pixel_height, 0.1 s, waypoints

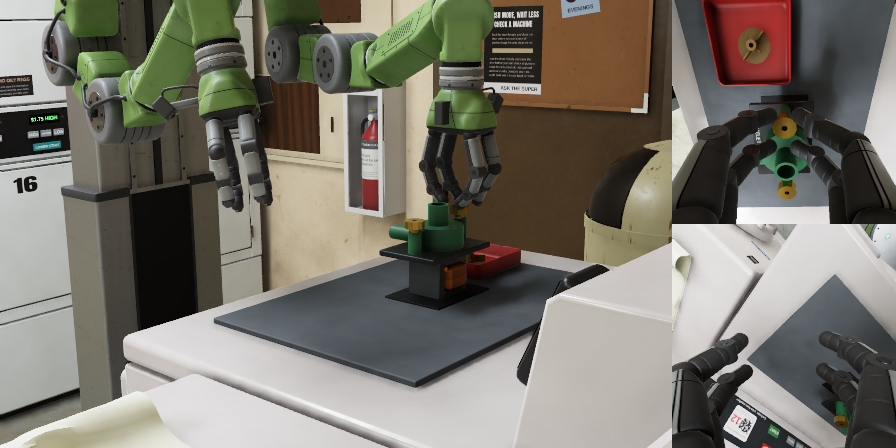R -110 200 1060, 18 95 -25, 1 25 97, 68, tips 18 -42 147, 18 42 147, -18 42 146, -18 -42 147. L 168 240 1237, 0 100 0, 70 0 -72, 13, tips 19 14 147, 18 -15 146, -18 -15 147, -18 15 146. Base. Camera 378, 0 22 98, 100 2 0

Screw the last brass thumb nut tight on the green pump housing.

R246194178501500500501t500499500m500501500r500499500 L459194138500417500501t500501500i500500500m500500500r500500500 B500500500
